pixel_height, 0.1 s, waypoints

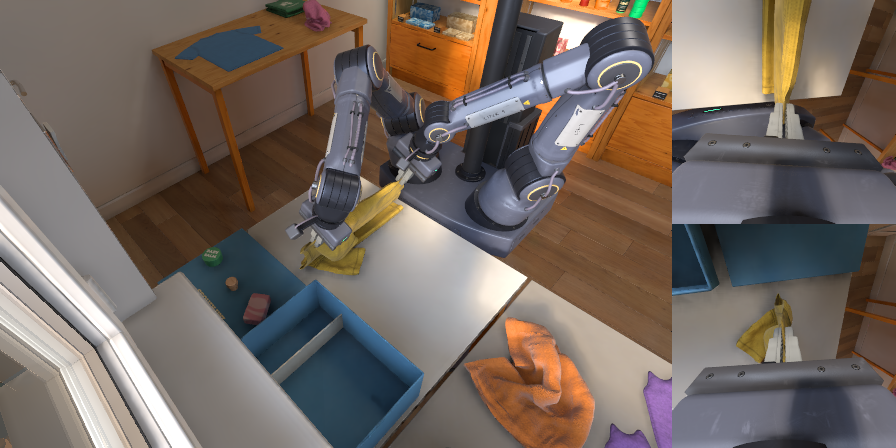R -84 687 607, -27 92 29, -64 -40 66, 4. L 133 687 808, -27 92 28, -63 -39 67, 4. Base. Camera 814, -4 72 69, 100 6 0

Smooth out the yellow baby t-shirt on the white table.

R318241124499500499498 L402179125499500499498 B500500500
